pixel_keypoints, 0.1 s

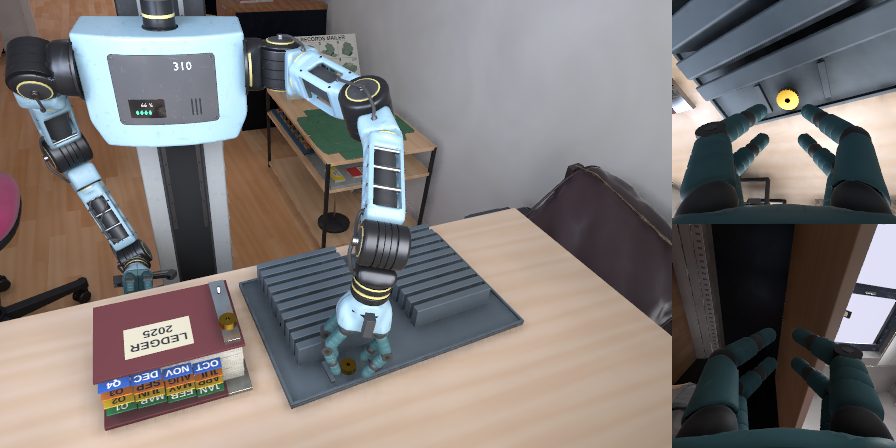R -435 181 1090, 39 45 -80, 14 -89 -43, 16, tips 19 -16 131, 19 17 131, -19 16 131, -19 -16 131. L 24 221 793, -19 87 46, 98 14 15, 35, tips 19 25 131, 19 -25 131, -19 -25 131, -19 24 131. Base. Camera 1438, 6 -81 -59

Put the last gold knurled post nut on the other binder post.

R302577500306632501305608499t500500500i500500500m500500500r500500500 L529630519527717517498712518t500501500i500500500m500500500r500500500 B500500500
